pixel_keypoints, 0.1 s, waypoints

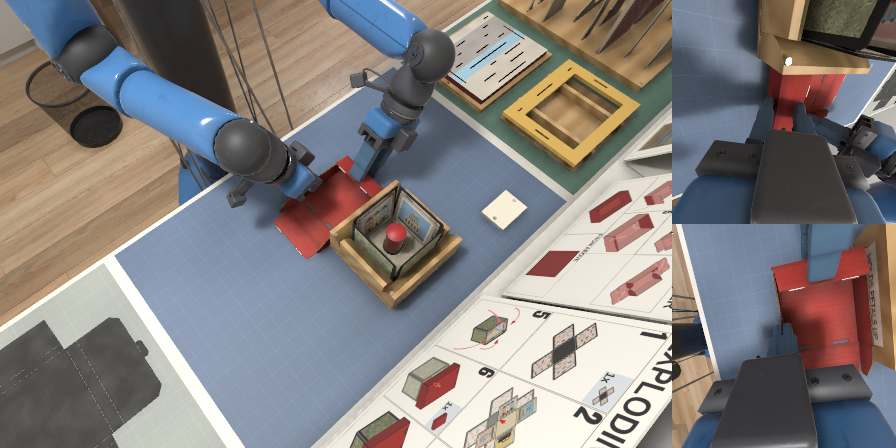R -44 -77 781, 36 11 92, 65 68 -34, 1. L 53 -97 774, -39 68 62, -66 26 -71, 30. Base. Camera 694, -1 -45 -89

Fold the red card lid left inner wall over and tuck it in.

R446415505474435503480443505 L555342495519427510535418501 B500500500
